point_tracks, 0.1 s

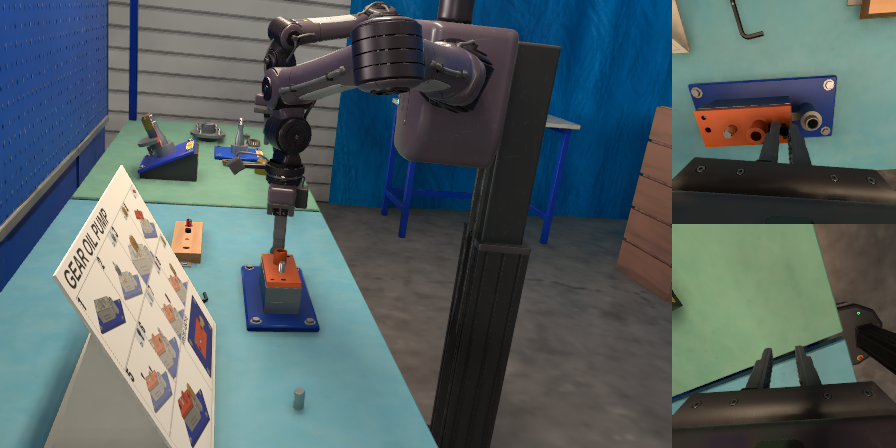R -168 -225 1764, -11 95 30, 98 15 -10, 29. L -104 38 1197, -10 95 31, -3 -31 95, 11. Base. Camera 1343, 11 -95 -30
0: (276.5, 95.3, 1.727)
1: (264.1, 138.7, 1.766)
2: (281.8, 141.1, 1.761)
10: (283.6, 180.6, 1.160)
11: (278.8, 240.9, 1.212)
12: (277.9, 246.7, 1.182)
base: (0.000, 0.000, 0.000)

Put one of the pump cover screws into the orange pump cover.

0: (276.4, 95.3, 1.727)
1: (264.0, 138.8, 1.766)
2: (281.7, 141.2, 1.761)
10: (283.1, 183.3, 1.161)
11: (278.3, 244.4, 1.208)
12: (277.4, 248.3, 1.188)
